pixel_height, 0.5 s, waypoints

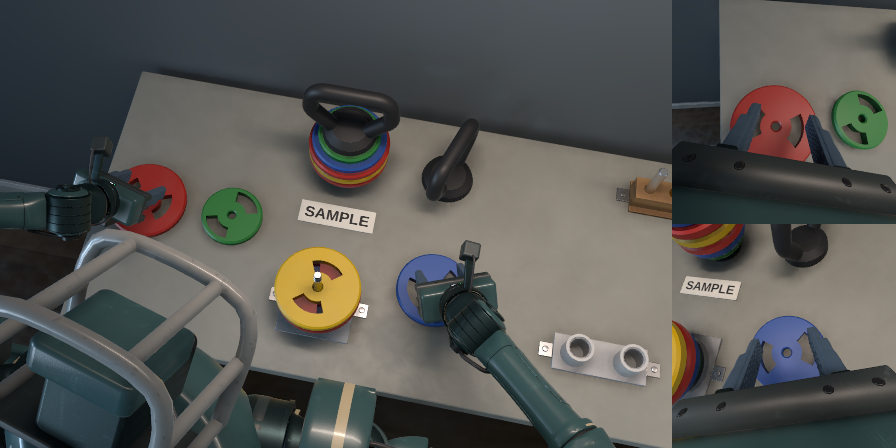R 177 1261 446, -11 77 63, 98 -1 18, 56. L -308 1265 603, 30 77 56, 89 -1 -46, 56. Base. Camera 1335, 1 92 39, 100 -1 0

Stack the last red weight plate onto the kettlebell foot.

R440274075500500500500 L145197016
